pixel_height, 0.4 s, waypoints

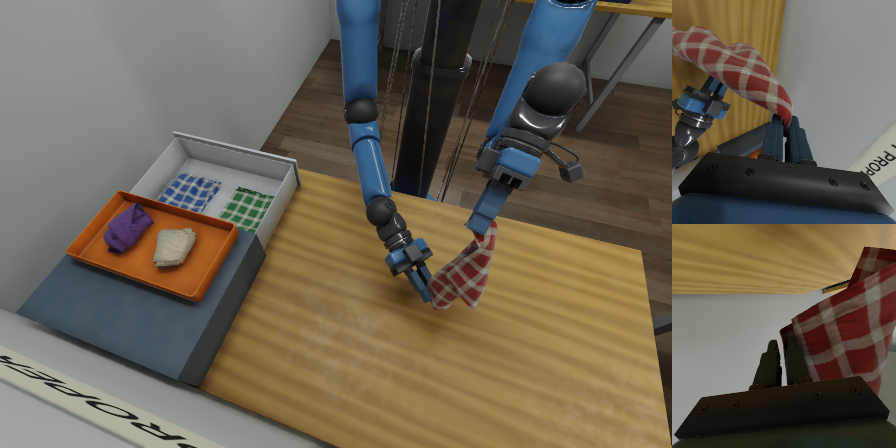R 185 725 267, 45 25 -86, 88 0 47, 13. L 215 466 291, -42 67 -61, -23 -73 -64, 10. Base. Camera 885, -3 84 54, 100 4 0

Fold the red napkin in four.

R430293161500500500490 L477223419500500500498 B500500500
